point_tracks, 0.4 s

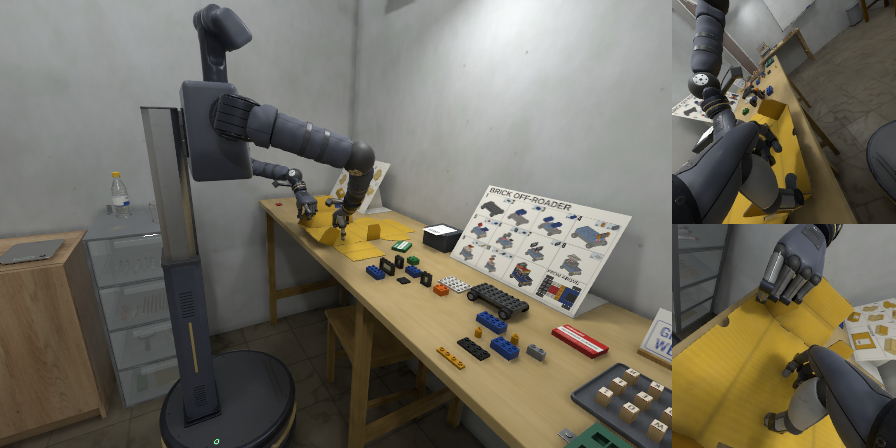R 12 42 1319, -2 94 33, -42 -31 85, 39, tips 15 6 125, 15 78 125, 6 44 73, -10 41 65, -21 40 59. L -133 -11 1350, 7 98 18, -53 -11 84, 22, tips 22 -21 106, 17 -72 107, 6 -44 74, -10 -40 66, -21 -39 60. Base. Camera 477, 3 -95 -32
0: (338.6, 205.8, 1.279)
1: (340.9, 235.4, 1.294)
2: (334.9, 230.7, 1.344)
3: (0.015, 0.006, 0.125)
4: (0.015, 0.078, 0.125)
5: (0.006, 0.044, 0.073)
6: (-0.010, 0.041, 0.065)
7: (-0.021, 0.040, 0.059)
10: (302.2, 192.8, 1.329)
11: (302.4, 219.9, 1.367)
12: (306.7, 220.9, 1.332)
13: (0.022, -0.021, 0.106)
14: (0.017, -0.072, 0.107)
15: (0.006, -0.044, 0.074)
16: (-0.010, -0.040, 0.066)
17: (-0.021, -0.039, 0.060)
base: (0.000, 0.000, 0.000)

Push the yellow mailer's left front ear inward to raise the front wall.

0: (338.7, 211.1, 1.284)
1: (341.1, 241.0, 1.293)
2: (334.3, 235.5, 1.351)
3: (0.015, 0.004, 0.125)
4: (0.015, 0.089, 0.126)
5: (0.006, 0.044, 0.072)
10: (314.7, 188.9, 1.350)
11: (314.6, 215.7, 1.388)
12: (319.1, 216.6, 1.353)
13: (0.012, -0.021, 0.106)
14: (0.016, -0.072, 0.108)
15: (0.006, -0.043, 0.074)
